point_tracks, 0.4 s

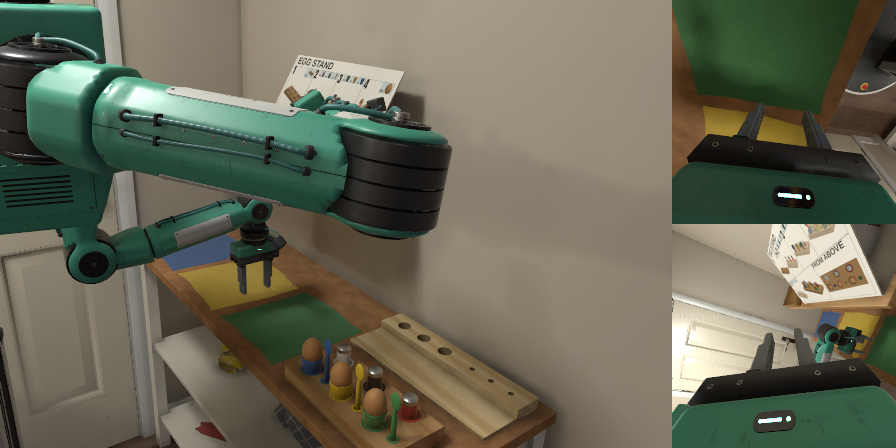R -55 -192 1086, -30 -24 92, 50 78 37, 30. L -201 152 1451, -4 93 36, -81 19 -56, 56. Base. Camera 741, 3 -93 -35
0: (323.9, 125.1, 0.975)
1: (298.4, 108.3, 1.077)
2: (312.4, 131.0, 1.095)
10: (253.6, 239.6, 1.407)
11: (240.5, 287.9, 1.430)
12: (267.6, 280.4, 1.473)
base: (0.000, 0.000, 0.000)

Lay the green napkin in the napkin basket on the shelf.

0: (325.3, 136.9, 0.991)
1: (332.7, 120.4, 1.103)
2: (333.4, 146.9, 1.113)
10: (253.6, 239.3, 1.407)
11: (240.5, 287.7, 1.430)
12: (267.7, 280.1, 1.473)
